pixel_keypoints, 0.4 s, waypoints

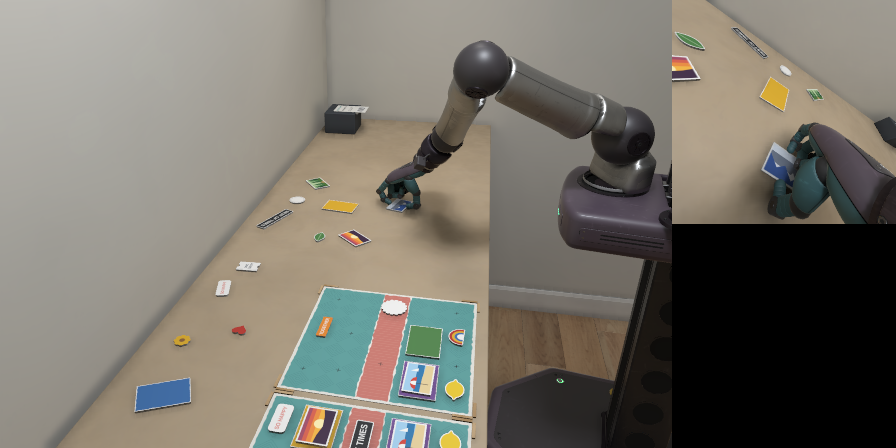R 165 -41 1562, 2 90 45, -87 -21 45, 25, tips 16 19 106, 16 75 107, 6 44 69, -10 40 61, -21 40 55. Base. Camera 1439, -2 -90 -45

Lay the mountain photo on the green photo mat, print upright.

R563404497567471499557467495t500504499i501496499m500500497r500501497l500501498
